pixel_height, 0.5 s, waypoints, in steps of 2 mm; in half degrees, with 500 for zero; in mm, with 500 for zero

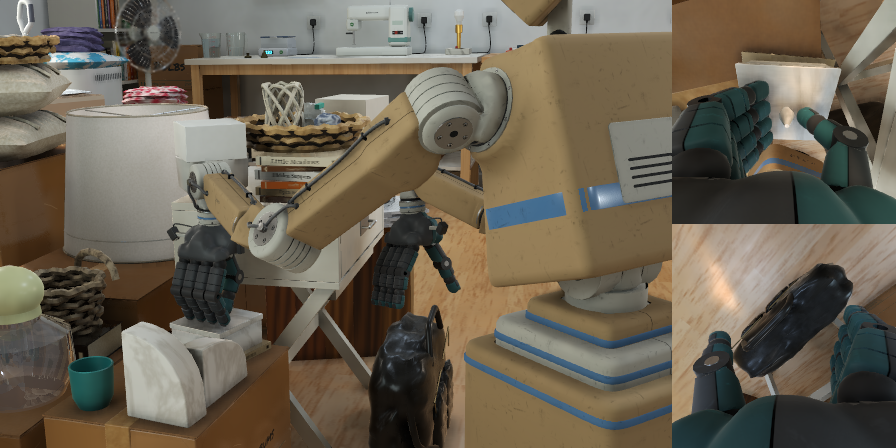R 185 581 1851, 8 99 -14, -86 0 -51, 156, tips 0 -96 181, 43 93 184, 14 93 184, -14 93 184, -43 93 184. L -257 553 1664, 0 100 0, 48 0 88, 38, tips 0 33 180, 43 -31 183, 14 -31 183, -14 -31 183, -43 -31 183. Camera 982, 0 22 97, 100 2 0

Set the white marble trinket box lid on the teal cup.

R419289200501500500500 L215307213500500500483t500487497i500507499m500507499r500507499l500507499
